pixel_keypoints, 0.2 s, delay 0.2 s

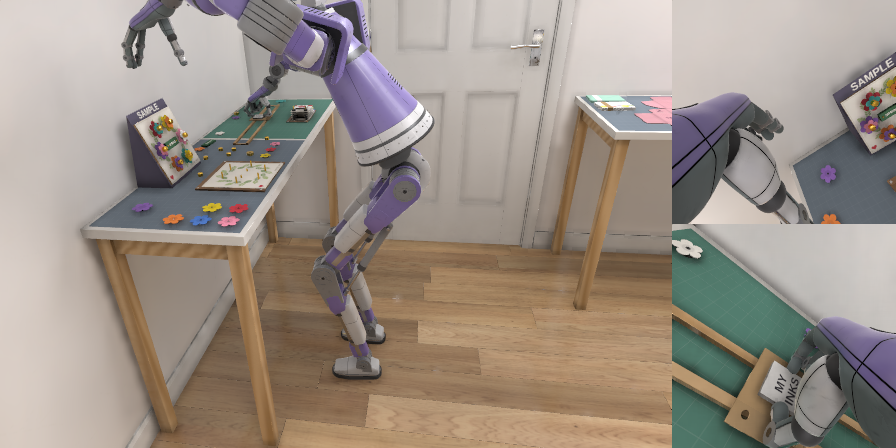R -327 -449 1984, 5 88 47, -99 0 12, 22, tips 17 21 106, 17 72 107, 7 44 66, -10 40 59. L -410 -378 1084, 5 88 48, 98 4 -18, 96, tips 15 12 123, 21 -106 124, 4 -106 125, -13 -107 122. Base. Camera 1346, -5 -88 -48

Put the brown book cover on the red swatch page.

R419294497426336497419337496t500506498i501493498m500501497r500501498 B500500500
